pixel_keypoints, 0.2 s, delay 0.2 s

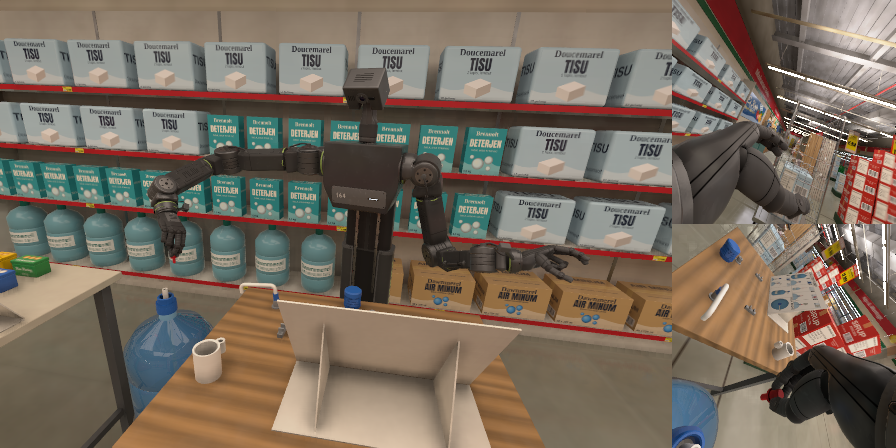R -477 84 915, -17 99 4, 79 16 -59, 5, tips 13 29 104, 20 47 106, 5 45 105, -8 36 47, -18 35 42. L 576 108 750, 60 42 -68, -76 56 -32, 60, tips 13 -3 105, 20 -76 105, 6 -76 106, -8 -34 55, -17 -32 50. Base. Camera 574, 5 -95 -30

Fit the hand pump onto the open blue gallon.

R335517545328572547329574551t502511496i498493497m500495497r500500500l500500500 L686530500727581498746549502t500500500i500500500m500501500r500500500l500499500 B500500500
